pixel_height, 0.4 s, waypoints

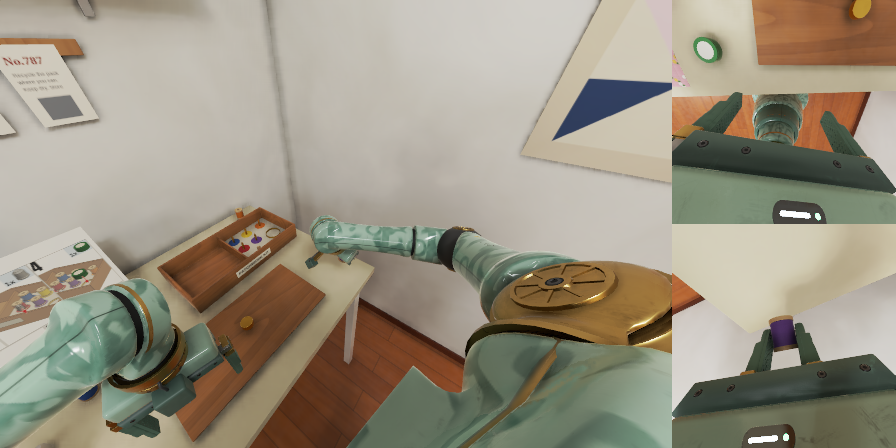R 29 534 507, 24 84 48, -76 -15 64, 31. L -213 420 106, 0 100 0, 76 0 65, 110. Base. Head -40 39. Camera 611, 0 63 78, 100 0 0

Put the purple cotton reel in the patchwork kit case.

R343254076517485474490 L197392191 B500500500
